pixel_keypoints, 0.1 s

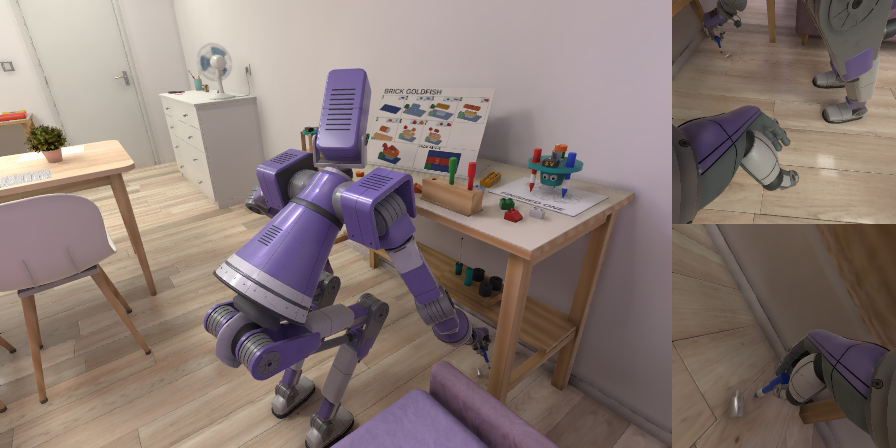R 552 475 1395, 46 83 32, 55 -54 64, 11, tips 16 34 124, 24 61 124, 7 60 125, -10 43 56. L -92 263 1569, -51 83 20, -77 -55 31, 40, tips 15 -19 124, 24 -74 126, 6 -74 125, -10 -40 66. Base. Camera 1168, -6 -90 -43

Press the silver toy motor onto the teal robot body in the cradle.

R633651499642689503644684497t501516495i499492497m499492496r500500500 L492557500473586499482596501t500500500m500500500r500500500
